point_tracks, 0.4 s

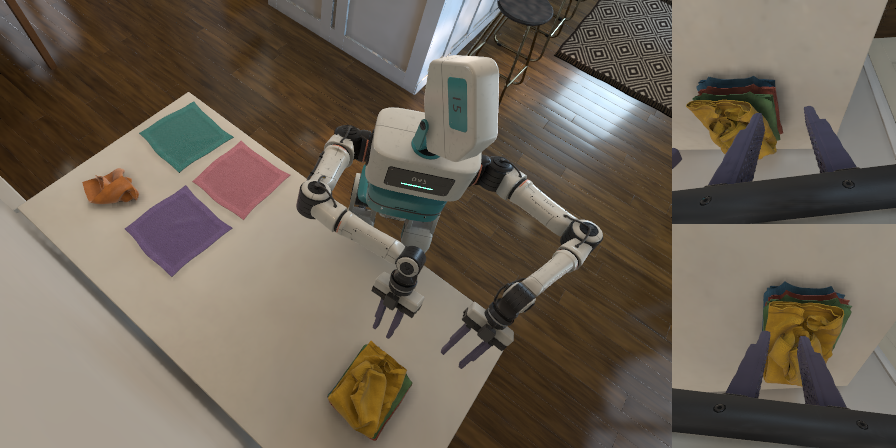R 135 296 1154, -20 79 58, 78 48 -40, 35. L 333 373 1148, -49 73 48, 78 61 -12, 50. Base. Camera 2128, 9 -47 -88
0: (394.4, 298.6, 1.084)
1: (374.7, 321.9, 1.165)
2: (390.6, 333.2, 1.143)
10: (481.4, 329.7, 1.091)
11: (463.2, 363.4, 1.144)
12: (443.0, 347.2, 1.153)
base: (0.000, 0.000, 0.000)

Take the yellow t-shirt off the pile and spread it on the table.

0: (389.0, 296.1, 1.099)
1: (369.4, 321.4, 1.173)
2: (386.6, 330.4, 1.158)
10: (473.2, 337.7, 1.082)
11: (453.9, 370.5, 1.136)
12: (434.0, 354.0, 1.143)
